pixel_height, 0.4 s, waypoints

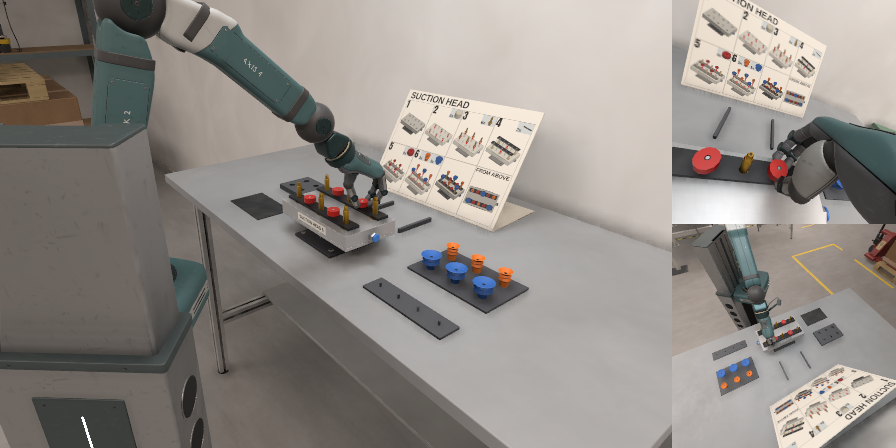R 57 409 985, -5 97 25, 98 0 20, 14, tips 5 33 122, 25 62 125, 5 62 124. Base. Camera 511, 0 43 90, 100 1 0

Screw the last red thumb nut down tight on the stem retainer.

R362200102514516502486t521530487i496484494m500483492 B500500500
